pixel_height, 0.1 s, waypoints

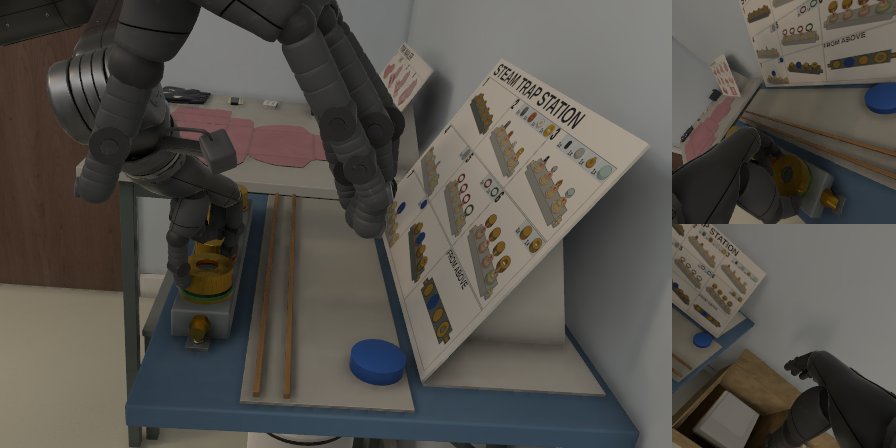R -36 104 262, 0 100 0, 99 0 12, 96, tips 15 -12 123, 21 106 124, 4 106 125, -13 107 122, -28 104 102. L -103 322 573, -1 100 0, -52 0 -85, 30, tips 15 -16 124, 14 -78 125, 6 -44 68, -10 -40 61, -21 -40 55. Base. Camera 386, 5 41 91, 99 -11 0

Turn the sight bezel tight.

R229185282500500500500 L204266063500582500485t501483497i502519497m500500496r500500498l500500498 B500500500
